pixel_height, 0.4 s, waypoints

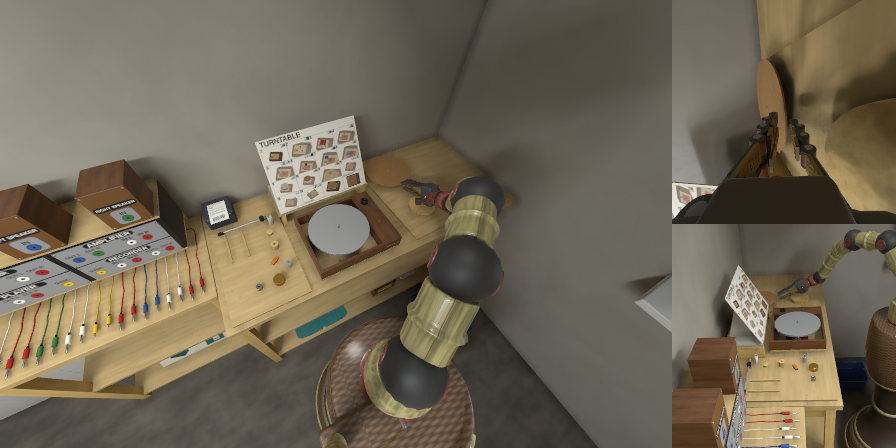R 344 846 857, -45 41 80, 19 91 -36, 19. Base. Camera 900, 0 80 59, 100 0 0

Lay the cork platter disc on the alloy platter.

R402183041500500499500 B500500500
